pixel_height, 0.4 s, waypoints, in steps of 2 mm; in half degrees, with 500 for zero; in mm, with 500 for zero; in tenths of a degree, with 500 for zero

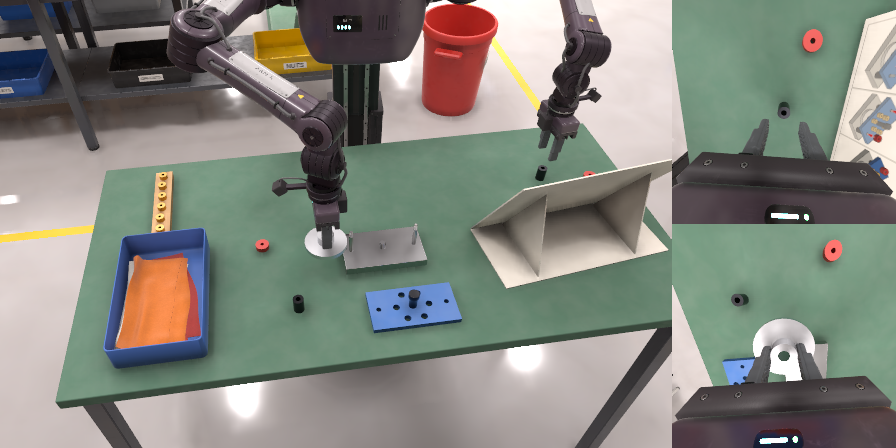R -35 879 824, 0 100 0, -14 0 99, 36. L 534 914 1153, 0 100 0, 23 0 -97, 42. Base. Camera 1872, -1 72 70, 100 1 0

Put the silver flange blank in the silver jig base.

R379217492500500500490 B500500500
